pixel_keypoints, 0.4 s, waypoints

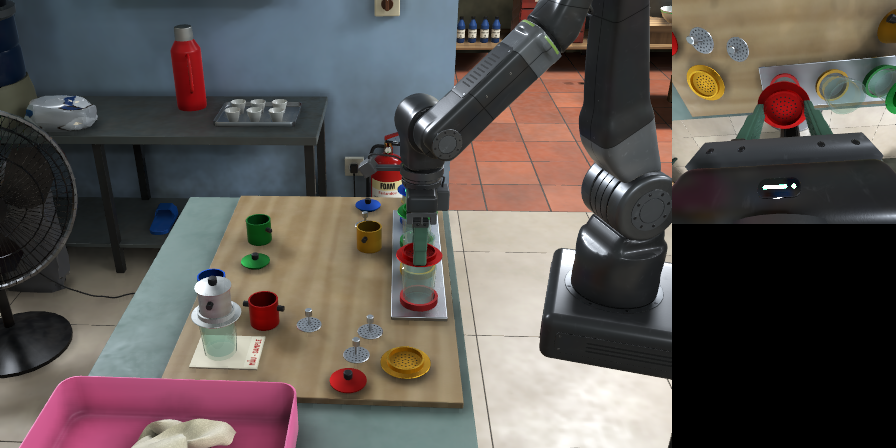R 140 40 1239, 2 88 47, 7 -47 88, 56. Base. Camera 748, -2 -88 -47

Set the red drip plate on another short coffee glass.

R585446505582557508582528501 B500500500
